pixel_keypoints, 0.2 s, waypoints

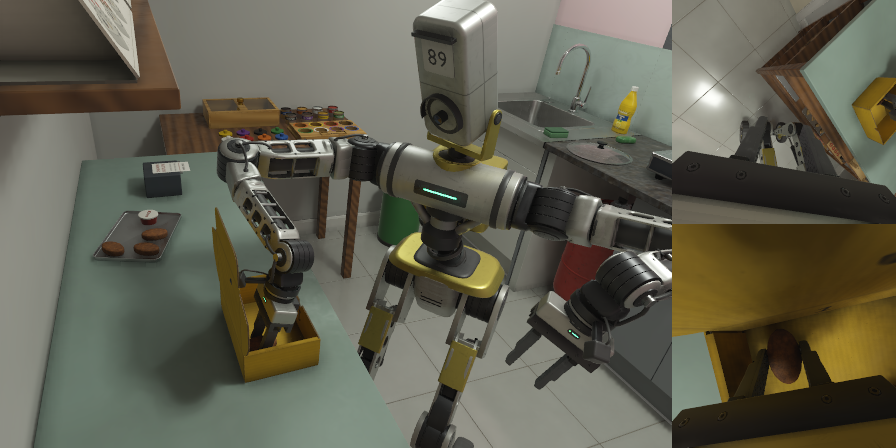R -154 240 987, -36 86 36, -38 -48 79, 40. L 302 228 771, -46 73 51, -75 -62 22, 44. Base. Camera 742, 7 -87 -49

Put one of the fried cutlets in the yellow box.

R441612507426697510420670504 L743642500 B500500500
